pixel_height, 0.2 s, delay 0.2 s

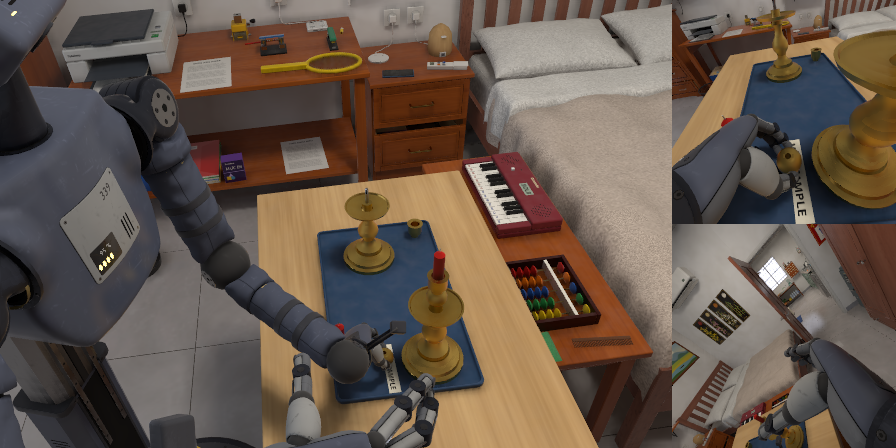R -5 449 313, 26 19 95, 96 2 -27, 96, tips 15 -12 123, 21 106 124, 4 106 125, -13 107 122, -28 104 102. L 34 971 726, 44 89 15, 32 0 -95, 30, tips 15 -23 124, 24 -69 125, 6 -68 125, -10 -41 58, -21 -40 53. Camera 1005, -4 64 76, 100 6 0

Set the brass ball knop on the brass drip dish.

R360376556500500500500 L390322091500509500485t503474492i498514496m500513495r500500499l500499498
